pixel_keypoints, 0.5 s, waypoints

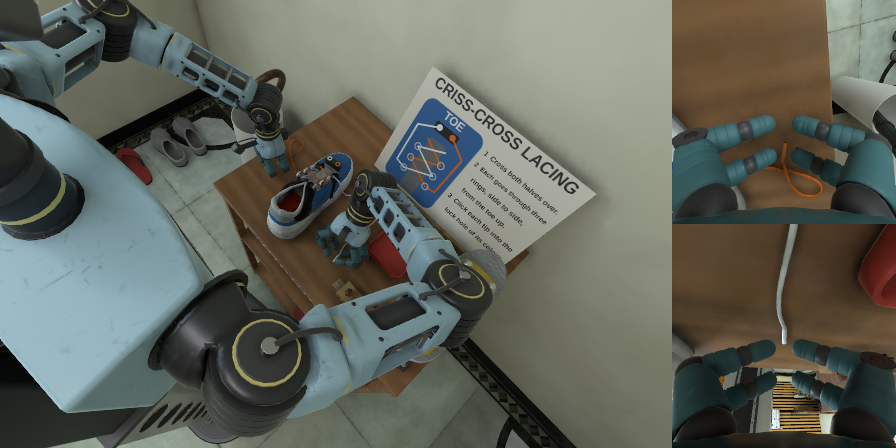R -4 83 850, -38 72 58, 79 58 -20, 14, tips 19 -15 109, 19 15 109, -19 15 109, -19 -15 109. L -176 -159 964, -10 45 89, -48 -80 35, 14, tips 19 15 109, 19 -15 109, -19 -15 109, -19 15 109. Base. Camera 820, 9 -43 -90

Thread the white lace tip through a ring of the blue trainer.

R517501511492549510501558512t500500500i500500500m500500500r500501500 L418313420432373417426381413t500500500i500500500m500499501r500500500 B500500500
